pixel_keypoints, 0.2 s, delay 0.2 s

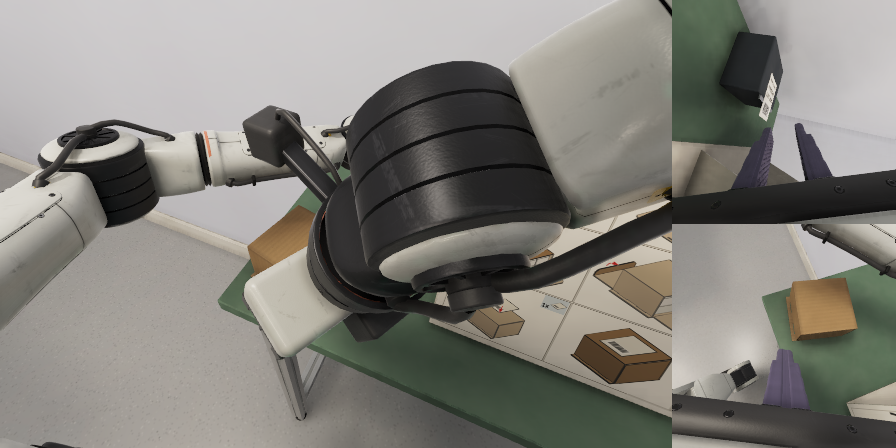R -30 86 341, -26 39 88, 79 -44 43, 0. L 285 -84 492, 98 11 17, 18 -88 -45, 34. Base. Head 14 46. Camera 427, 0 -69 -72

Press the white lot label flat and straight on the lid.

R501579500461629497480610503 L621401497697391510683442503 B500500500
